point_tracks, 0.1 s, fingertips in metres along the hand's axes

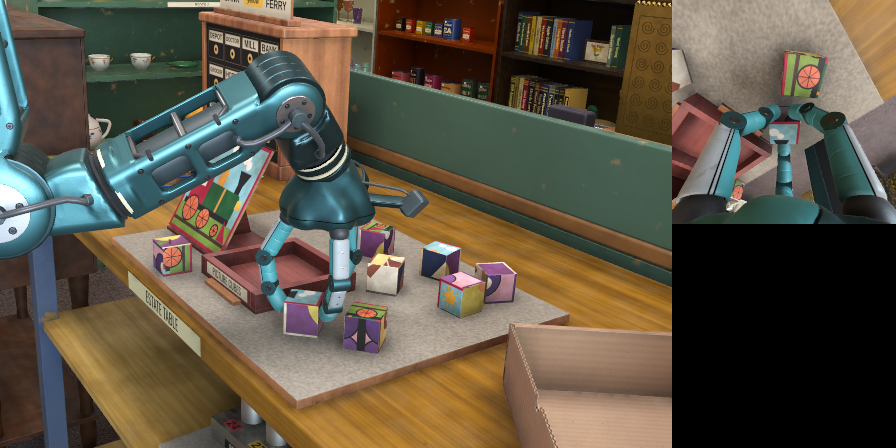R -15 84 861, -5 95 32, -63 22 -74, 32, tips 0 -14 153, 12 7 153, -39 23 153. Base. Camera 406, 4 -94 -33
0: (326.1, 194.3, 0.822)
1: (336.6, 293.4, 0.880)
2: (305.4, 307.6, 0.842)
3 thumb: (0.000, -0.014, 0.153)
4 index: (0.012, 0.007, 0.153)
5 middle: (-0.039, 0.023, 0.153)
base: (0.000, 0.000, 0.000)

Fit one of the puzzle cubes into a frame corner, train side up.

0: (326.5, 184.8, 0.820)
1: (335.9, 285.4, 0.876)
2: (307.1, 298.2, 0.841)
3 thumb: (0.000, -0.012, 0.152)
5 middle: (-0.035, 0.021, 0.153)
